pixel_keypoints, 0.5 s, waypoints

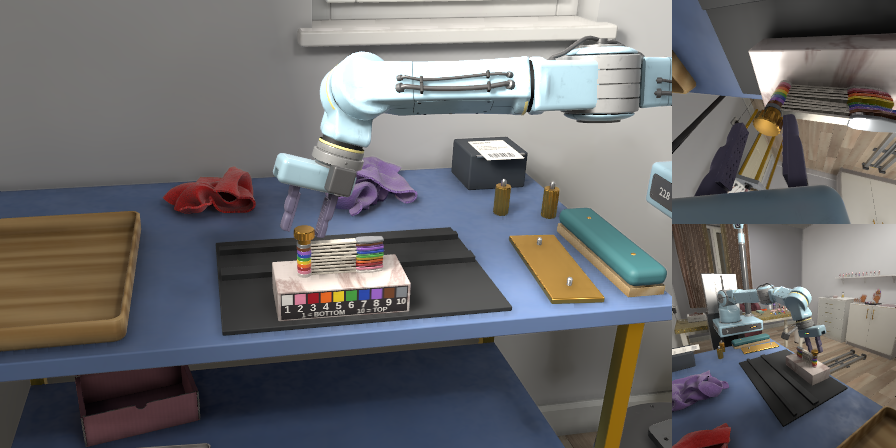R -25 4 1027, -28 93 22, 91 19 37, 38. Camera 547, 1 -91 -41

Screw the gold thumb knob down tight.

R500377517466501494480497526
